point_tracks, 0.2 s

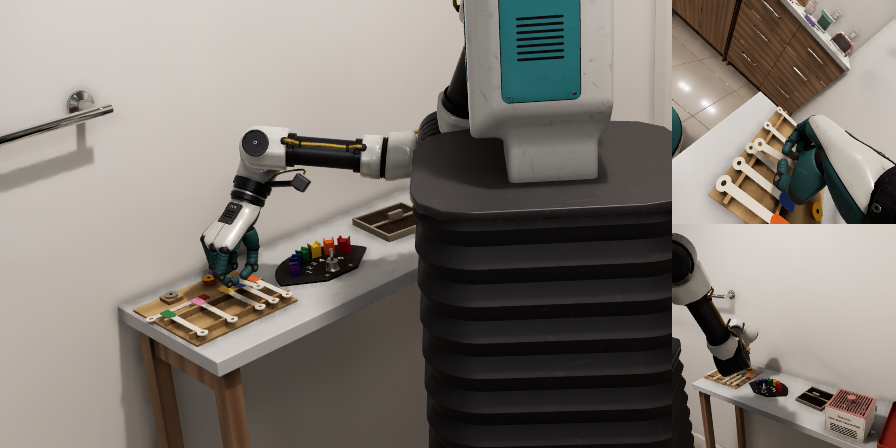R -163 101 1873, 8 92 38, -66 34 -67, 1, tips 17 34 106, 19 56 108, 6 44 69, -10 41 61, -21 40 55. Base. Camera 840, -9 -92 -38
0: (229.0, 217.0, 1.827)
1: (242.0, 280.9, 1.880)
2: (233.0, 285.5, 1.866)
3: (0.017, 0.034, 0.106)
4: (0.019, 0.056, 0.108)
5: (0.006, 0.044, 0.069)
6: (-0.010, 0.041, 0.061)
7: (-0.021, 0.040, 0.055)
base: (0.000, 0.000, 0.000)

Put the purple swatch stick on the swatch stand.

0: (249.8, 203.2, 1.856)
1: (260.7, 266.4, 1.910)
2: (254.8, 271.2, 1.893)
3: (0.017, 0.036, 0.105)
4: (0.019, 0.054, 0.107)
